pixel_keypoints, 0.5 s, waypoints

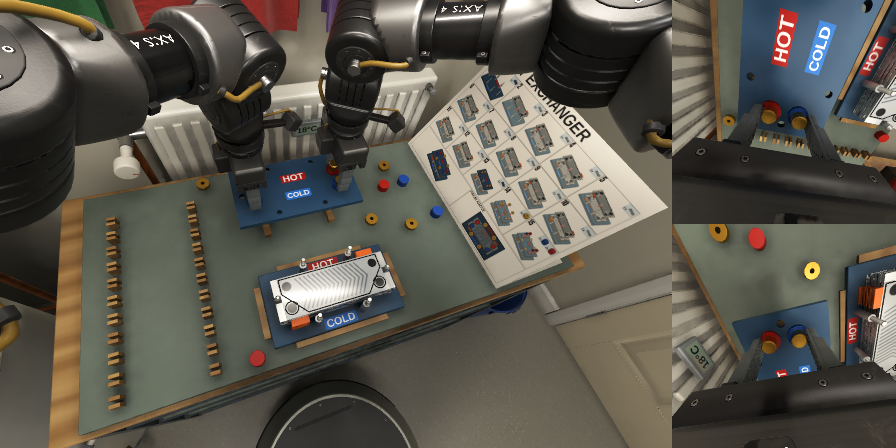R 2 -104 629, -11 47 87, 31 85 -42, 60. L -157 -65 587, -12 47 87, 31 85 -42, 60. Base. Camera 638, 12 -47 -87

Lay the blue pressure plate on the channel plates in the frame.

R565474319536502351552555350 L444516298452597336442537339 B500500500
